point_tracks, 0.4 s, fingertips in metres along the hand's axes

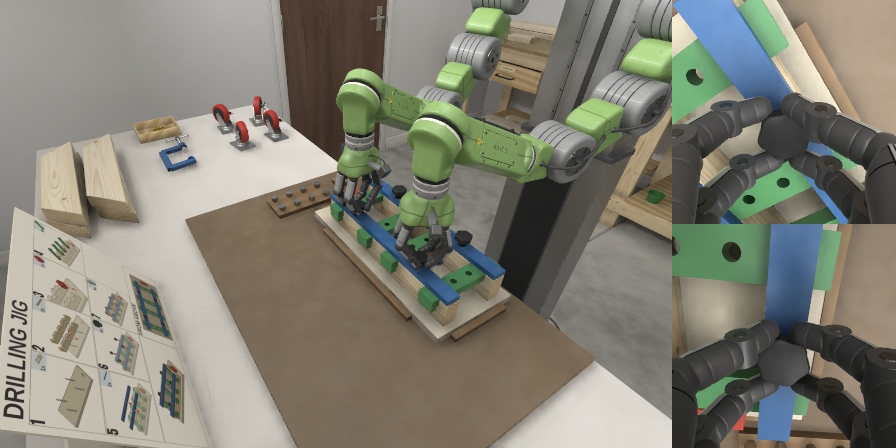R 50 -45 876, 1 79 61, -79 38 -49, 6, tips 20 -10 144, 18 12 145, -18 11 146, -18 -11 145. L 160 62 733, 1 79 61, -100 -2 5, 5, tips 22 5 143, 18 -16 146, -18 -8 144, -18 11 145. Base. Camera 1481, -1 -79 -61
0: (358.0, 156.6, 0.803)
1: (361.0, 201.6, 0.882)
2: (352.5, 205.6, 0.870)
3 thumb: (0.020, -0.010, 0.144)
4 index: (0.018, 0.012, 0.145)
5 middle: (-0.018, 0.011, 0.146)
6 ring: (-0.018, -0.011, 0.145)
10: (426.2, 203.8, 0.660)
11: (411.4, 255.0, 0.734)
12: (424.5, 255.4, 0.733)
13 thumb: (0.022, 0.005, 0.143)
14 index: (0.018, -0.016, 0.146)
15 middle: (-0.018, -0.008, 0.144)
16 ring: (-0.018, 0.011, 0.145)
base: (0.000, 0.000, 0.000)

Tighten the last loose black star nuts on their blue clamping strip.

0: (357.8, 156.3, 0.802)
1: (364.4, 199.6, 0.886)
2: (349.4, 207.0, 0.864)
3 thumb: (0.020, -0.024, 0.147)
4 index: (0.018, 0.024, 0.146)
5 middle: (-0.018, 0.024, 0.147)
6 ring: (-0.018, -0.024, 0.146)
10: (425.6, 204.7, 0.658)
11: (404.8, 256.2, 0.731)
12: (430.2, 256.2, 0.731)
13 thumb: (0.019, 0.024, 0.146)
14 index: (0.018, -0.024, 0.146)
15 middle: (-0.018, -0.024, 0.146)
16 ring: (-0.018, 0.024, 0.146)
